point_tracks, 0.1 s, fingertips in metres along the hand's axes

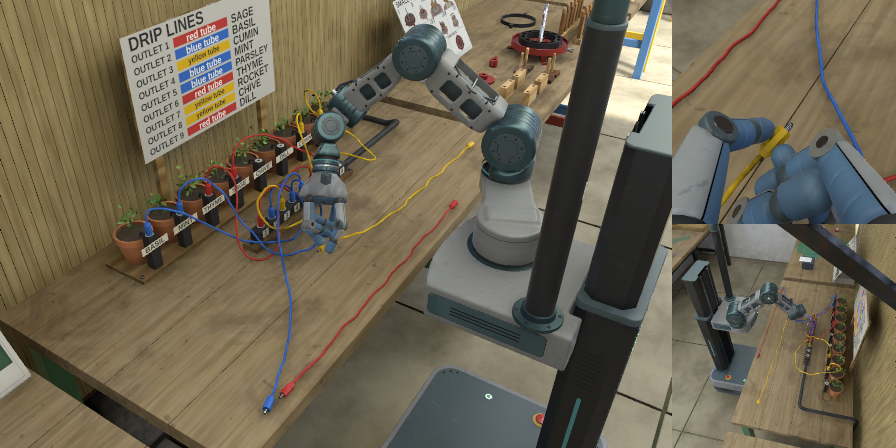R -33 46 1411, -6 99 -10, -74 3 67, 4, tips 0 -25 160, -17 0 122, 0 -2 146, 23 0 94. Base. Camera 916, -1 -82 -58
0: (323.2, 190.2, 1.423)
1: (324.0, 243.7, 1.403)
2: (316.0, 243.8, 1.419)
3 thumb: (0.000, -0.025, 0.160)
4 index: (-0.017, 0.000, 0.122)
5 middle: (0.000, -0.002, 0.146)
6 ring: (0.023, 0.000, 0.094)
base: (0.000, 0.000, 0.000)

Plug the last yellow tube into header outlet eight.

0: (323.0, 190.5, 1.423)
1: (323.1, 244.0, 1.404)
2: (316.6, 244.0, 1.418)
3 thumb: (0.000, -0.007, 0.151)
4 index: (-0.024, 0.000, 0.113)
5 middle: (0.000, -0.011, 0.139)
6 ring: (0.024, 0.000, 0.098)
